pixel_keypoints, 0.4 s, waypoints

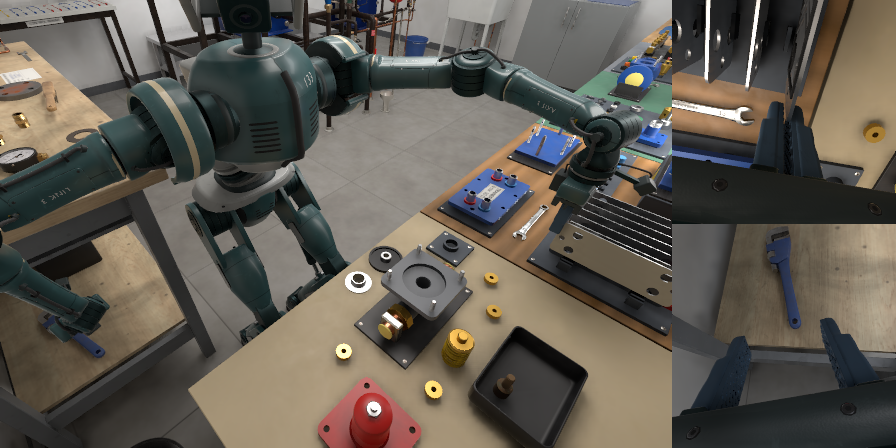R -662 245 877, -63 26 73, 51 -57 64, 60. L 457 3 706, 0 75 67, -72 46 -52, 3. Base. Camera 1354, 1 -74 -67

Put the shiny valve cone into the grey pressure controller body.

L743436514715510514718504509
